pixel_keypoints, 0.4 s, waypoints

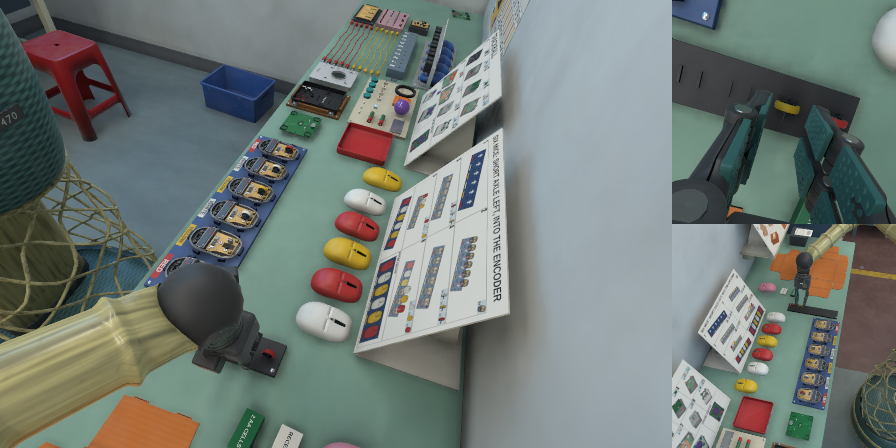R -157 196 573, -7 49 87, 95 29 -8, 32. Camera 632, 13 -65 -75

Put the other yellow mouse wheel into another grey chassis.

R386664530387681524416697523
